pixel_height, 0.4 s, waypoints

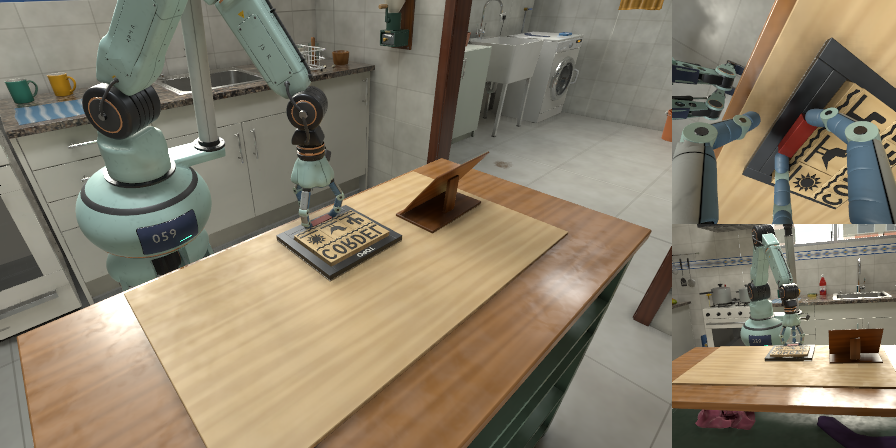R -56 455 769, 2 100 1, 67 0 -75, 60, tips 0 -39 146, 34 16 146, -33 16 147. Base. Camera 496, -1 53 85, 100 2 0

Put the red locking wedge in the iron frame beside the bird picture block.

R314215041500500500514t500495501i504506500m495507500 B500500500
